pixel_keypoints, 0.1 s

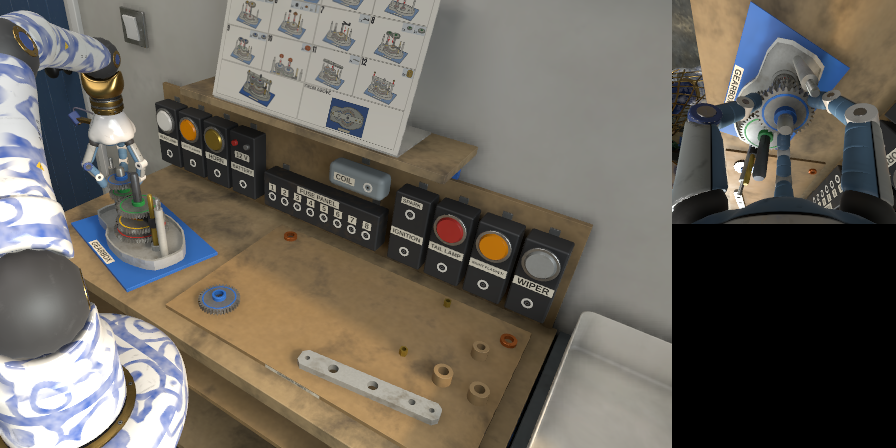R -459 -101 1109, -6 83 55, 76 -31 56, 58, tips 0 -36 146, 33 19 146, -32 18 146. Base. Camera 685, 7 -83 -55

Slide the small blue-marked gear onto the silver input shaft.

R277356504271440507300428500t500513496i484488495m514490496 B500500500
